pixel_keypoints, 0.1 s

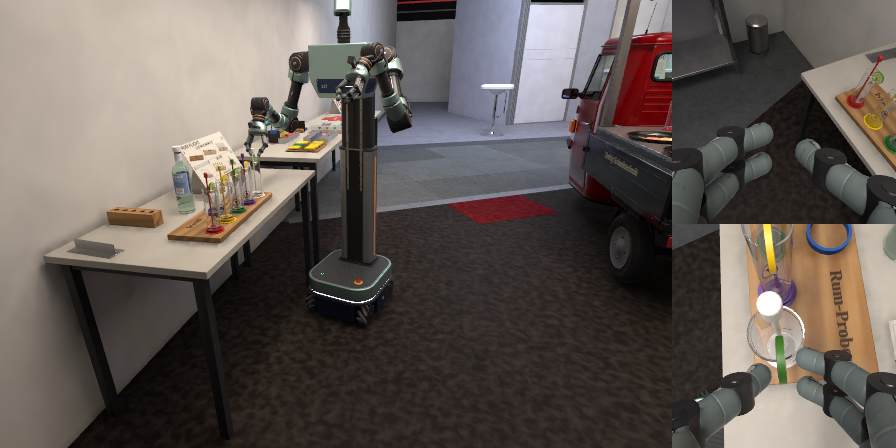R -381 -334 1910, -9 100 -4, -97 -7 24, 17, tips 0 -18 145, 12 16 146, -12 16 147. L 24 -463 1479, -49 82 -29, -75 -23 61, 16, tips 0 17 145, 12 -16 147, -12 -16 147. Base. Camera 1430, -2 -93 -38

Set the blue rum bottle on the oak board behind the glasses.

R421349499425387496412386500t500479500i500521500m500521500 L521276500503310498508311502t500499500i500500500m500501500 B500500500
